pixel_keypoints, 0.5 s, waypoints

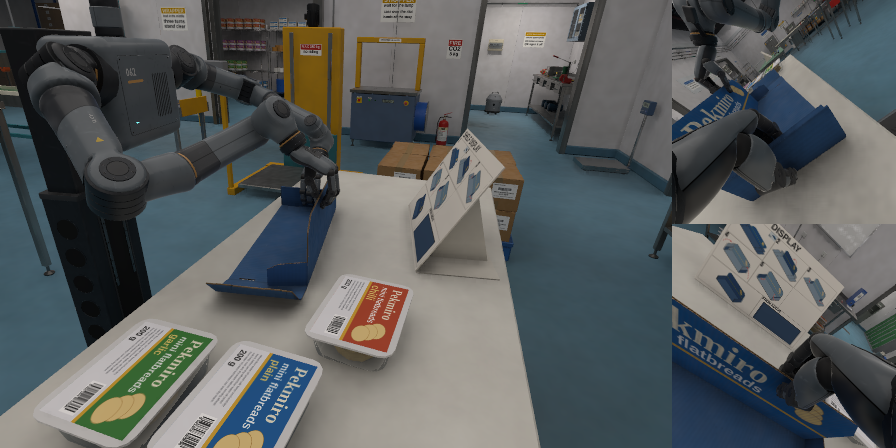R -34 -59 932, -1 91 41, 99 7 -15, 0, tips 13 40 122, 24 52 124, 6 54 124, -13 55 121. L -89 -77 1243, -5 97 23, 13 -22 97, 23, tips 17 -27 123, 25 -67 124, 6 -66 124, -14 -67 121. Base. Camera 476, 3 -91 -42

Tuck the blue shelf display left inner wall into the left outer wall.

R484396507481468507489469507t508532484i499482492m500492496r500495498 L473406497474459505470464499t500500500i500500499m500500500r500499501 B500500500
